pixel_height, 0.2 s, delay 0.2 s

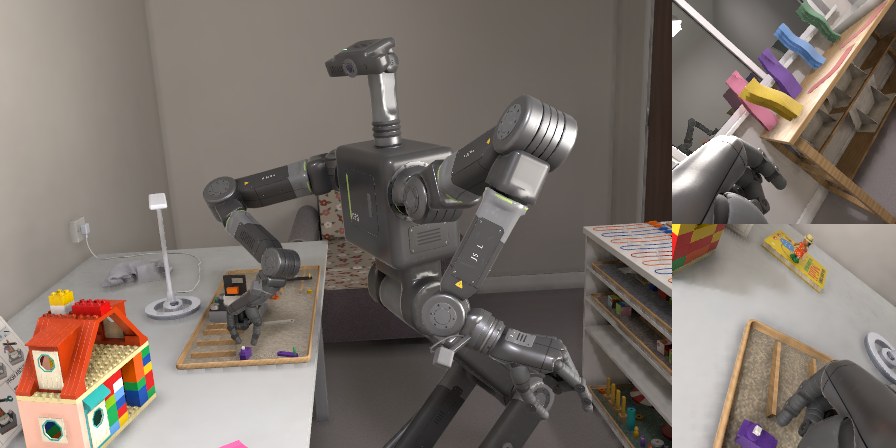R -264 645 1480, 0 100 0, -95 0 32, 14, tips 15 27 124, 15 67 126, 6 44 74, -10 40 66, -21 39 59. L 305 527 883, 44 89 -9, -76 42 49, 35, tips 15 -12 124, 15 -81 125, 7 -44 74, -10 -41 66, -22 -39 60. Base. Camera 696, -2 24 97, 100 7 0

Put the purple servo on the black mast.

R246344036500500500499t500500500i500500500m500500500r500500501l500500500 L562407169500500500501t500500500i500500500m499500499r500500500l500500500 B500500500
